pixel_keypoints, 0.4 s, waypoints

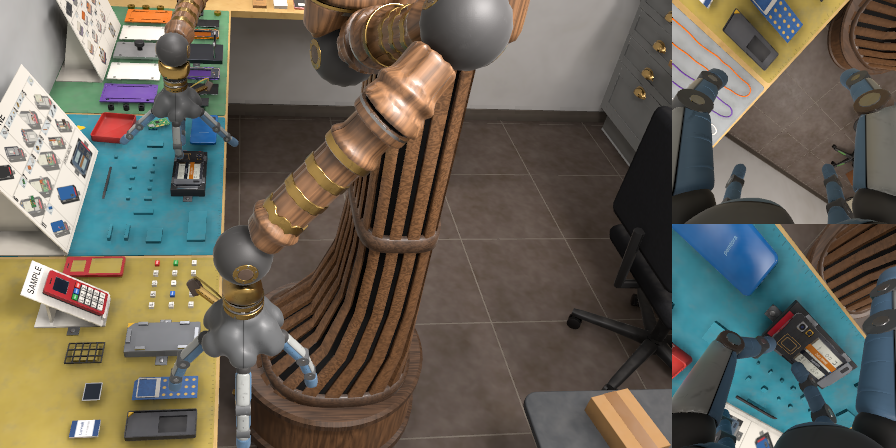R -420 -210 1823, -8 76 64, 10 65 -75, 39, tips 0 -29 179, 144 0 160, 0 30 179, -146 0 157. L -151 257 1103, -8 76 64, -9 -65 75, 195, tips 0 110 179, 110 0 179, 0 -110 179, -110 0 179. Base. Camera 1937, 9 -76 -64

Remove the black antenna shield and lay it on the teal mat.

R343334507346383504345399508t500500500i503500497m500500500r500500500 L407660500408657500407819500 B500500500
